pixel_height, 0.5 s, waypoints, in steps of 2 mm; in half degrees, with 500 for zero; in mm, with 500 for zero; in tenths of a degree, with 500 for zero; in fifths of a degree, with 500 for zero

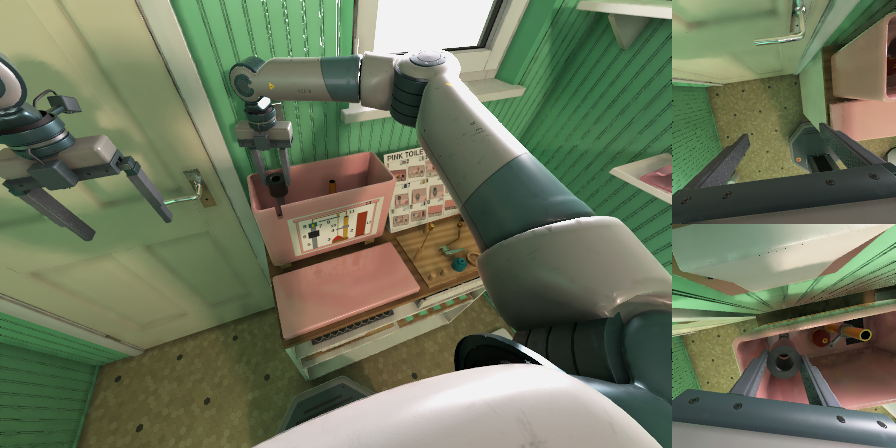R -175 407 534, 0 100 0, 100 0 -1, 56. L -416 335 299, 0 100 0, 94 0 34, 128. Base. Head -20 48. Camera 1469, 0 75 67, 100 0 0

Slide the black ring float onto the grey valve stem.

R276184524500500500490 L127223567500500500500 B500500500
